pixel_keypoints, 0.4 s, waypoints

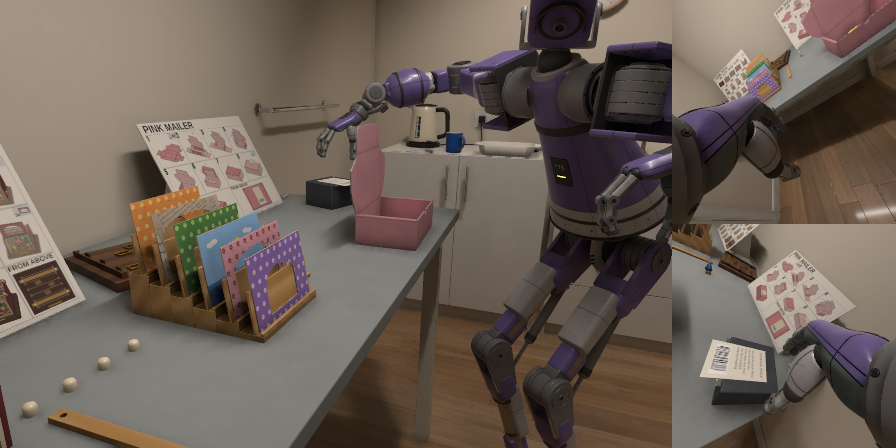R 5 -217 1517, -13 97 21, -90 -3 -43, 86, tips 15 -4 125, 21 97 126, 4 97 125, -12 98 122. L 435 7 703, -14 97 21, 97 18 -19, 58, tips 15 -11 125, 21 -83 125, 4 -83 125, -12 -84 122. Base. Camera 1146, 0 -96 -27

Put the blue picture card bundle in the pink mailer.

R472347510488406504452404525t500497500i500503500m500504500r500504500 L818383501823512501769499500t500500500i500501500m500500500r500499500
